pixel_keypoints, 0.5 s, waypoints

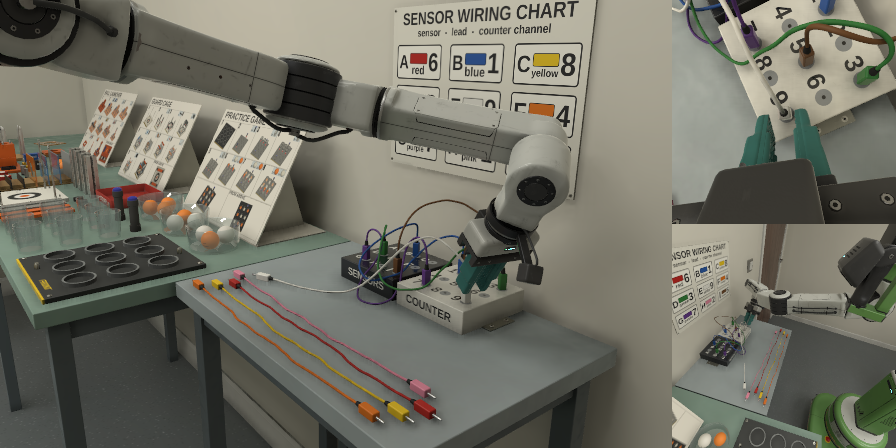R 210 87 897, -20 67 72, 93 -10 35, 21. Base. Camera 418, 0 -96 -28

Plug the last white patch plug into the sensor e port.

R620428498598520502624521484
